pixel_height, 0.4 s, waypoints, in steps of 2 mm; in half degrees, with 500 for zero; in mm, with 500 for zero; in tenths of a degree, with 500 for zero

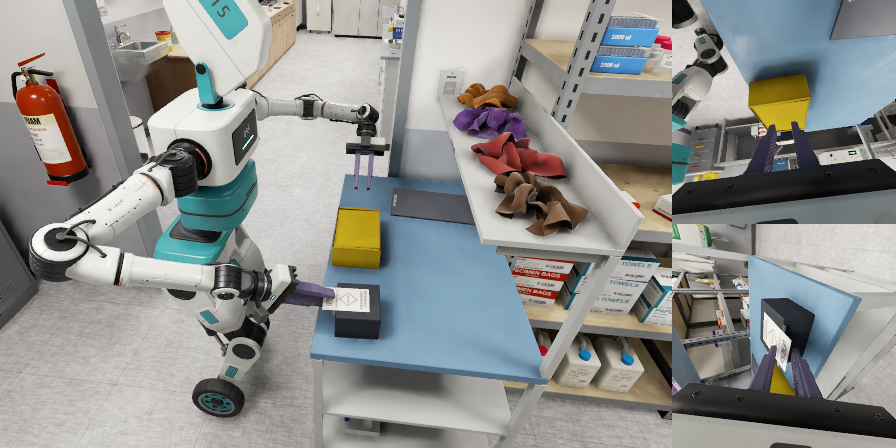R -9 721 689, 81 50 31, -53 85 4, 27. L 102 652 1128, -7 64 -76, 100 0 -10, 28. Base. Camera 1621, 1 58 81, 100 -2 0

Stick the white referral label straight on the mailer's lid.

R324297450500500500473 L361184484 B500500500
